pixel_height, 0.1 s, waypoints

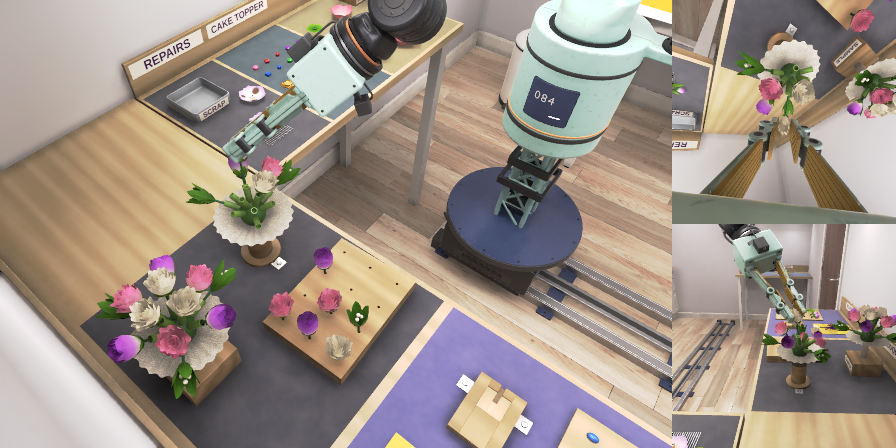R -162 530 614, -75 66 -5, -18 -29 -94, 23. Camera 778, -1 77 64, 100 1 0

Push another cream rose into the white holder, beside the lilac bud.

R243147240500501500494
